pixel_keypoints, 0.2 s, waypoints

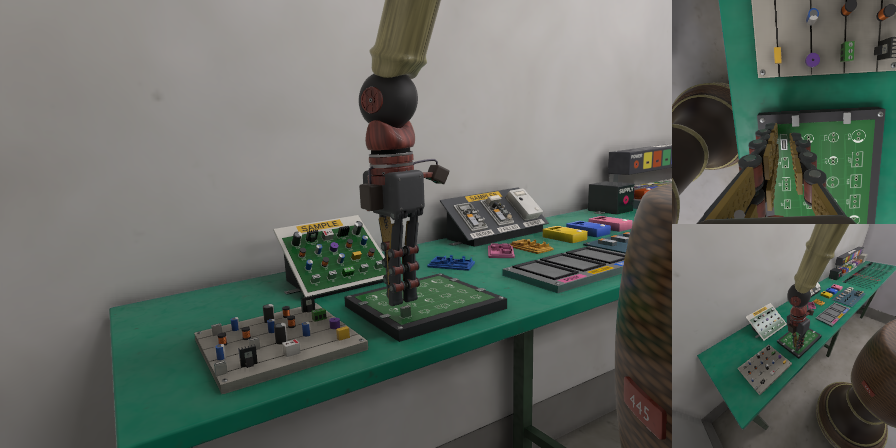R 94 97 711, 8 98 20, -44 -15 89, 14. Base. Camera 1111, -7 -98 -20

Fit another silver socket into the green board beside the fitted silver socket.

R528473483540597480527587487 B500500500
